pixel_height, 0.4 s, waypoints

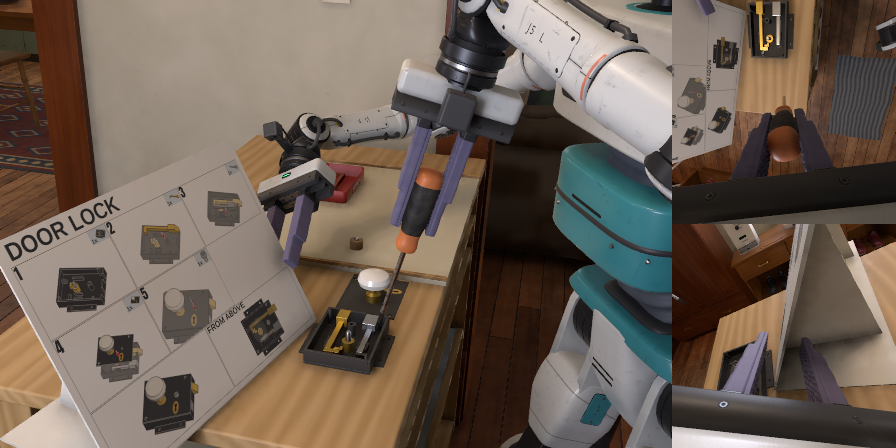R -75 513 1019, -14 48 -86, -77 50 40, 42. L 97 344 799, -24 97 2, 96 24 -10, 29. Base. Camera 610, 1 40 91, 100 -2 0

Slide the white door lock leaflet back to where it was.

R274272086500500500500 L414217266500500500473 B500500500
